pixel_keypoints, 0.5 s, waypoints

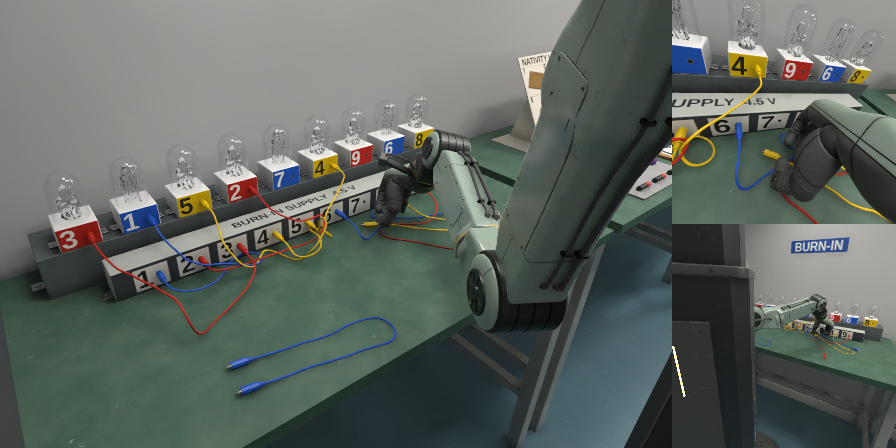R 96 -13 1065, -36 80 47, 0 -51 86, 12, tips 22 34 129, 23 78 130, 8 53 90, -13 48 80. Base. Camera 554, 0 -86 -51

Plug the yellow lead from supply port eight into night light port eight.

R556439513533512510533499515t500499500i500500500m500500500r500500500 B500500500
